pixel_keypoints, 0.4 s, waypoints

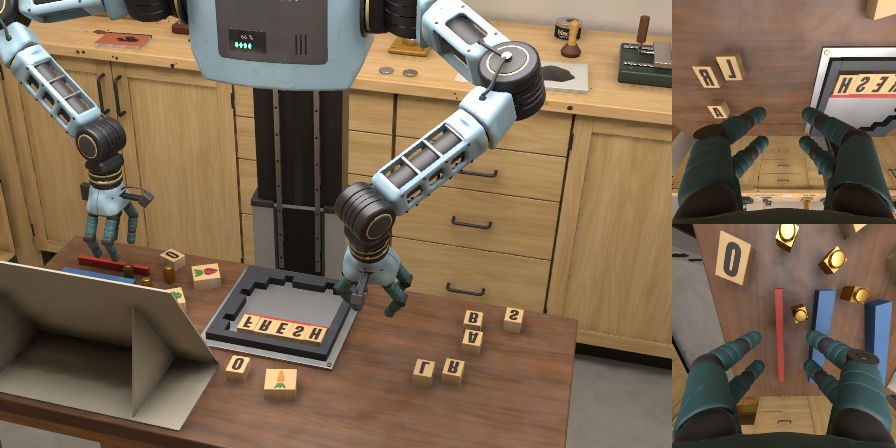R -423 39 1735, -2 86 51, -28 49 -83, 46, tips 19 -31 131, 19 31 131, -19 30 131, -19 -31 131. L 64 120 1468, 10 62 78, -96 -15 25, 36, tips 19 26 131, 19 -26 131, -19 -26 131, -19 26 131. Base. Camera 991, 0 -86 -51

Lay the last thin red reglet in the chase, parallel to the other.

R267445505284513506266541503t500499500i500500500m500500500r500500500 L533543500524605499554613500t500500500i500500500m500500499r500500500 B501500500
